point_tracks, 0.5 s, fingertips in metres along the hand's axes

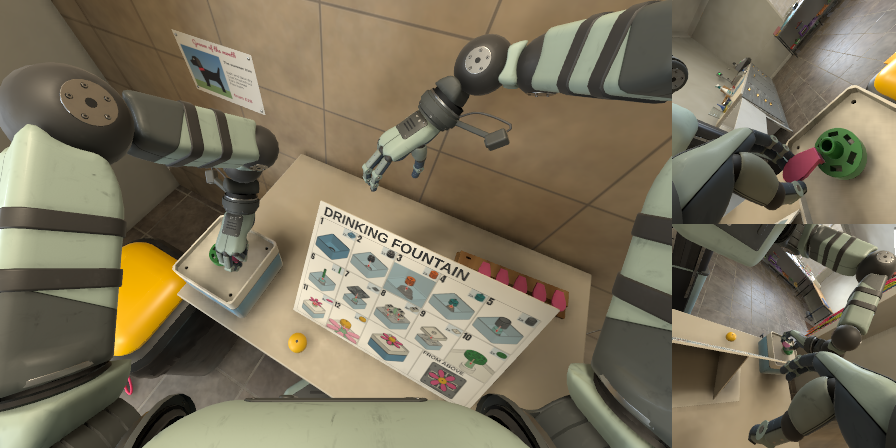R 102 -81 506, 0 53 85, -96 23 -15, 69, tips 12 -1 104, 20 80 105, 6 80 105, -8 34 55. L -202 67 602, 0 58 81, 28 -78 56, 24, tips 12 -20 104, 20 -57 105, 6 -55 105, -9 -36 47. Base. Head 0 57. Camera 700, 0 -54 -84
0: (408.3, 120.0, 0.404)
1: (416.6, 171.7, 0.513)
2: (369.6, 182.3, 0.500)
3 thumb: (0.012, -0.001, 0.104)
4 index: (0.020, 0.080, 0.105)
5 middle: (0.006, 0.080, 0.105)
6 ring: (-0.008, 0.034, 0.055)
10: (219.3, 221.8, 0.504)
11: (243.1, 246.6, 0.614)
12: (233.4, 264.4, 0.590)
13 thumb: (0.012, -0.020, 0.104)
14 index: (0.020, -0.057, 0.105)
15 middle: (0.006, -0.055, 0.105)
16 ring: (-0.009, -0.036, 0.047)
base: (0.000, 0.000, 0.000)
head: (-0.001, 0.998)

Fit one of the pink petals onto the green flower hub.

0: (408.4, 120.0, 0.405)
1: (416.6, 171.7, 0.513)
2: (369.6, 182.3, 0.500)
10: (220.0, 225.6, 0.507)
11: (242.0, 252.6, 0.613)
12: (235.7, 264.3, 0.597)
13 thumb: (0.014, -0.030, 0.102)
14 index: (0.019, -0.050, 0.103)
15 middle: (0.005, -0.052, 0.104)
head: (-0.003, 0.997)
